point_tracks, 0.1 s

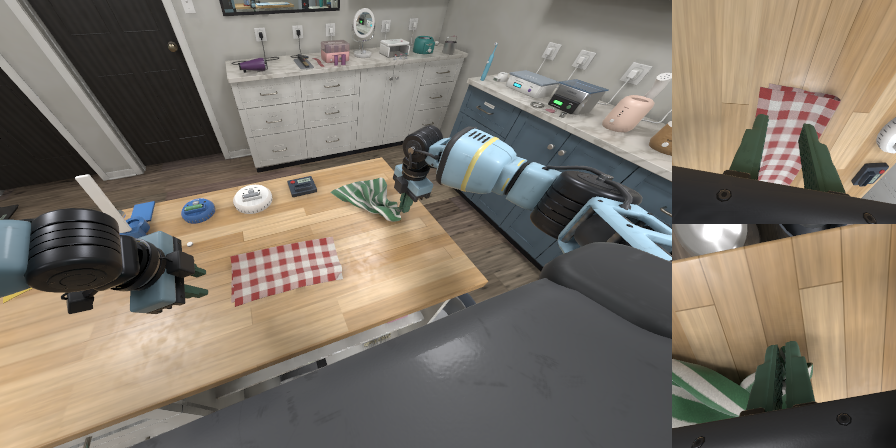R 209 -52 719, 1 67 74, 38 69 -62, 6. L -261 111 450, 10 40 91, -33 -85 41, 30. Base. Head -20 48. Camera 1390, 0 -67 -74
0: (412.9, 173.4, 0.629)
1: (401.3, 203.3, 0.727)
2: (406.0, 208.7, 0.711)
10: (144.7, 267.4, 0.340)
11: (196.5, 269.4, 0.460)
12: (198.9, 294.4, 0.439)
base: (0.000, 0.000, 0.000)
head: (-0.349, 0.839)

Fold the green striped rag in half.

0: (413.4, 163.8, 0.607)
1: (401.4, 196.1, 0.704)
2: (406.2, 201.1, 0.689)
10: (145.0, 267.5, 0.341)
11: (196.6, 269.5, 0.461)
12: (199.0, 294.5, 0.440)
head: (-0.348, 0.839)
